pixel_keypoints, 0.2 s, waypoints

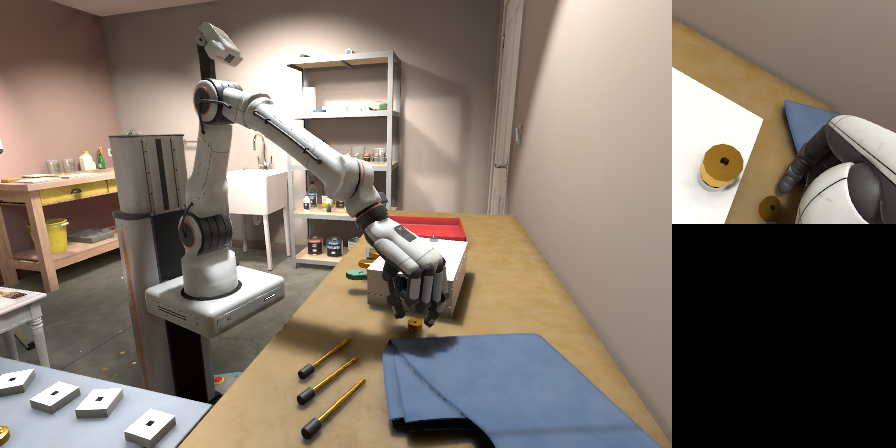R 152 175 734, 2 97 24, 83 12 -54, 20, tips 21 38 176, 22 98 178, 9 61 104, -14 57 93, -30 55 84. Base. Camera 385, -2 -97 -24

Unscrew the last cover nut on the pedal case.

R579509487566594490588603484t500497501i499500501m500501502r500500502l500500501 B500500500
